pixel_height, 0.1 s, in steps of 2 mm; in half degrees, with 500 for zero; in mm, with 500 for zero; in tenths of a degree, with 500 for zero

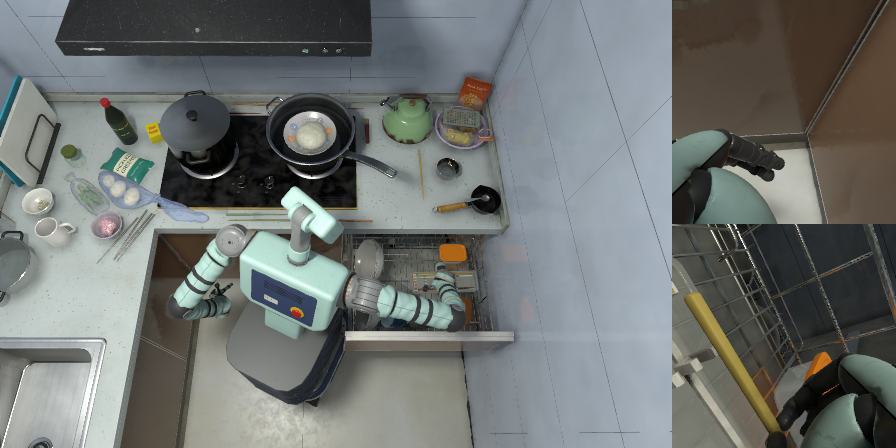R 466 1870 636, 31 95 -1, -2 1 100, 0, tips 15 30 90, 16 46 92, 6 37 57. L -500 1954 596, 27 61 74, 84 -53 14, 81, tips 13 10 103, 18 -89 104, 3 -89 105. Base. Camera 2390, 0 91 42, 100 0 0

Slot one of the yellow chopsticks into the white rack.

R440273257501501499500t500501499i500498499m500500501 L222287218 B500500500
